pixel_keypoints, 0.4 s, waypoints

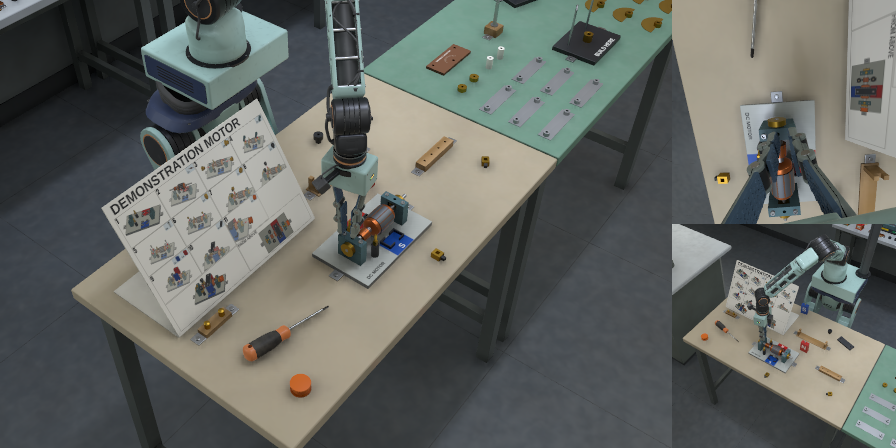R 26 2 1697, 0 71 71, -89 -32 32, 16. Base. Camera 1301, 0 -71 -71

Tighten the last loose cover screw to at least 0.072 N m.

R515439498522499505507507492 B500500500
